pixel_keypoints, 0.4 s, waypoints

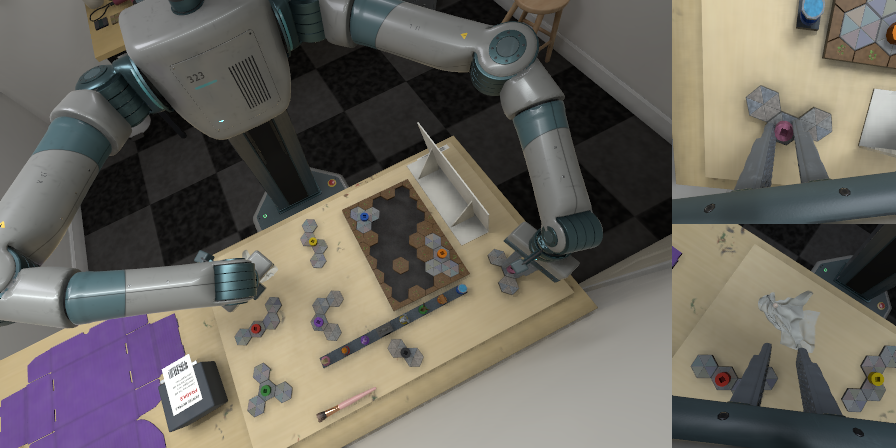R -211 144 786, -13 17 98, 63 -75 22, 34. L 454 112 782, 14 38 91, -64 -67 38, 23. Base. Camera 1700, -14 -38 -91

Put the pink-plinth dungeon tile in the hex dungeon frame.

R410582500410594500424570500 L680537440656557442664562455 B500500500
